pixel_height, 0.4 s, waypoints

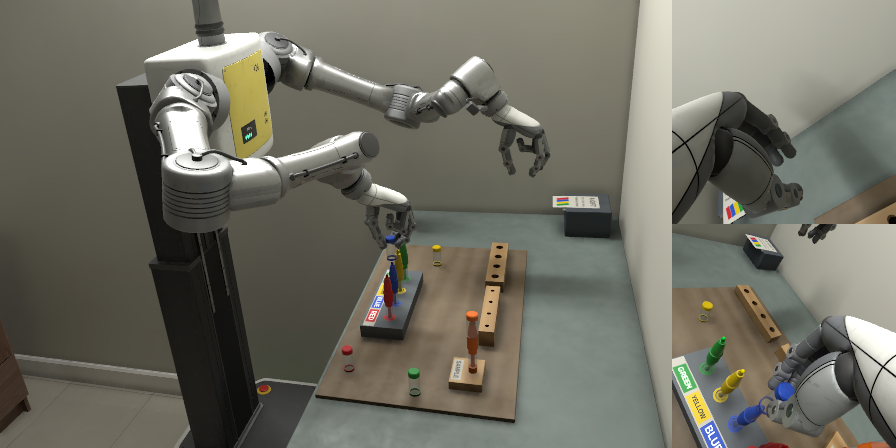R 55 603 1197, 0 100 0, 97 -1 24, 11, tips 16 35 134, 26 61 136, 7 64 135, -11 47 60. L 370 535 1366, 0 100 0, -96 0 28, 28, tips 15 -29 134, 26 -72 136, 7 -73 135, -11 -44 71. Camera 793, -4 42 91, 100 10 0

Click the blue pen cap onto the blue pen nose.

R391255155500500500489t501523492i497488495m500490495r500499500 L522168258500500500501t500500500i500500500m500501499r500500500
